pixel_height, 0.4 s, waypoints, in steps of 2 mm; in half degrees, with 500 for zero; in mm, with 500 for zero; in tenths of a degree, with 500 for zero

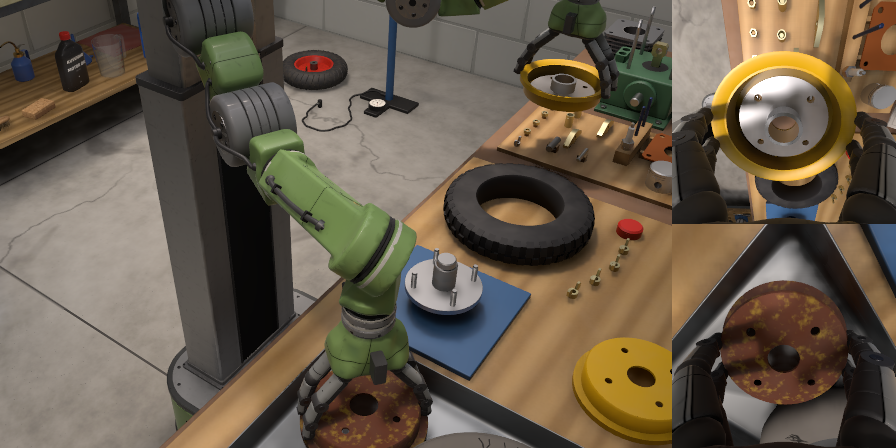R 35 720 563, -1 100 0, 97 1 25, 126, tips 19 -72 146, 18 72 146, -18 73 146, -18 -73 146. L 422 594 1208, 0 100 0, 81 1 -58, 126, tips 18 82 141, 18 -83 141, -18 -83 141, -18 82 141. Base. Camera 1566, 0 61 79, 100 0 0

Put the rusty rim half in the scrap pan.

R362407421500500500488t500507502i500488503m501489504r501513504 L564076487500500500500t498468508i502539509m503553509r503453509
